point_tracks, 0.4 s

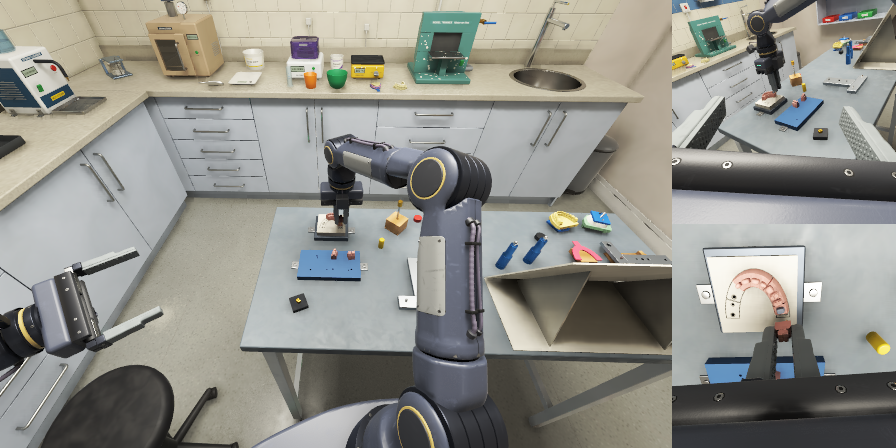R 14 -14 821, 0 71 70, 100 -3 3, 14. L -321 97 463, 79 -38 48, 57 75 -35, 110. Base. Camera 643, 0 -71 -70
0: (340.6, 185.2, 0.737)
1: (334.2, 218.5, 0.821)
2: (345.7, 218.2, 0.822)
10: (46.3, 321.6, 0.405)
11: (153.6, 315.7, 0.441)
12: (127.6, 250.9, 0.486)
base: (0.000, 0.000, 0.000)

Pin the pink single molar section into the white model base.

0: (340.2, 186.5, 0.740)
1: (336.2, 219.4, 0.824)
2: (343.0, 219.2, 0.825)
10: (46.4, 321.6, 0.406)
11: (153.6, 315.7, 0.441)
12: (127.6, 250.8, 0.486)
